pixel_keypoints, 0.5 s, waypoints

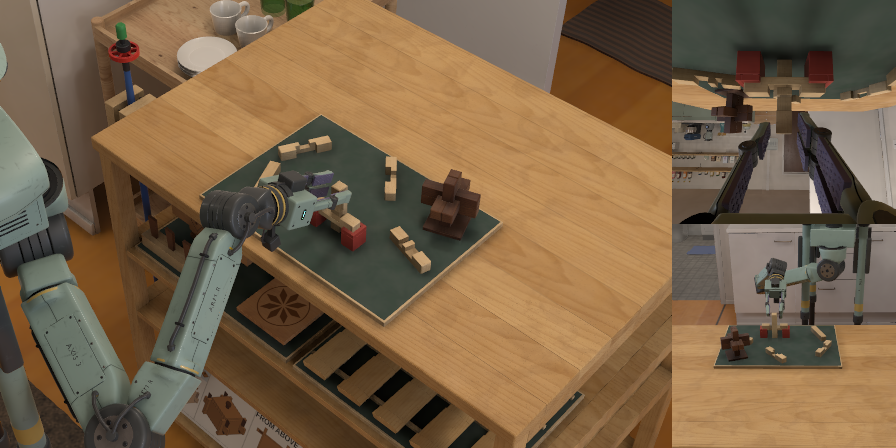R -7 -55 1868, 62 -16 77, -73 -48 48, 34. Base. Camera 1380, 1 -71 -70

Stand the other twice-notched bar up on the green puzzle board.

R470438471519435481494417478 B500500500
